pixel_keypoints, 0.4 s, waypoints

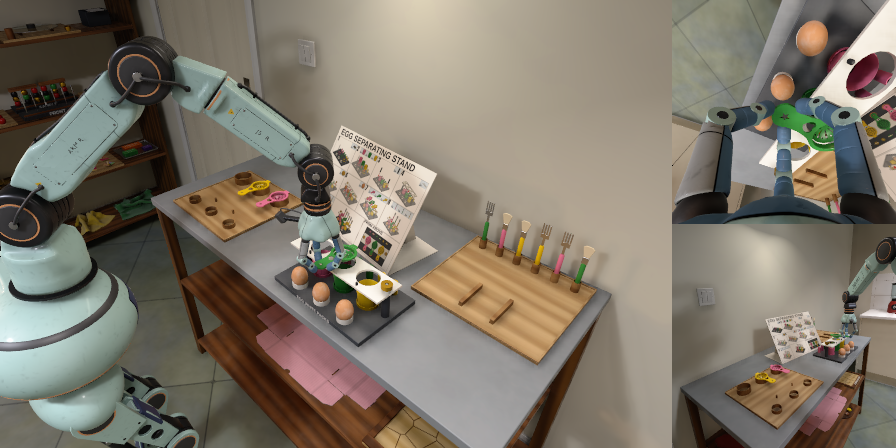R -36 93 1022, 2 83 55, 74 -39 56, 28, tips 0 -20 145, 21 12 146, -19 11 146. Base. Camera 1596, -2 -83 -55

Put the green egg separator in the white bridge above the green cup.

R481501504479567511489558502t500505498i480494492m520495491 B500500500
